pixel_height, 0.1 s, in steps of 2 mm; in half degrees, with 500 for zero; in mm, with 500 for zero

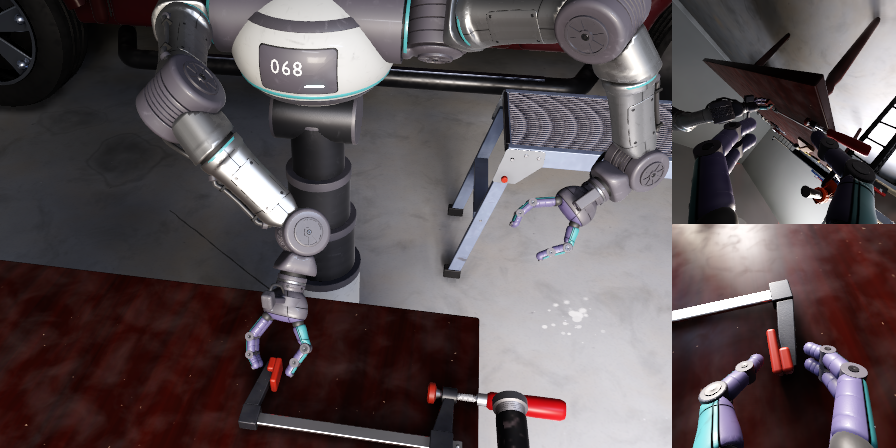R -84 647 540, -21 73 -65, -95 0 31, 33, tips 0 -22 96, 8 21 97, -8 22 97. L 260 564 688, -81 49 -31, 57 56 -60, 44, tips 0 28 96, 8 -28 97, -8 -28 97. Camera 1438, 0 62 79, 100 1 0

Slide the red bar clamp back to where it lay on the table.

R275342409500500500513t500493500i500507500m500507500 L529237437500500500501t500500500i500500500m500500500
